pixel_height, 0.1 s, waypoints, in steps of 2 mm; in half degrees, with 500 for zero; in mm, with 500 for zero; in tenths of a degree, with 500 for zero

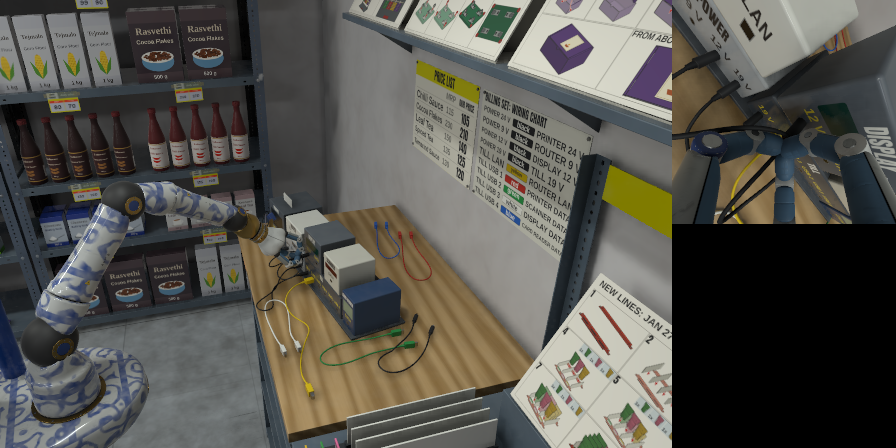R -127 834 1387, 66 69 30, 68 -36 -64, 0, tips 0 -9 134, 4 2 132, -8 5 134. Base. Camera 1790, -1 46 89, 100 2 0

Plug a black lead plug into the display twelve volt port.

R300256477500500500506t500515489i484491486m520488483 B500500500
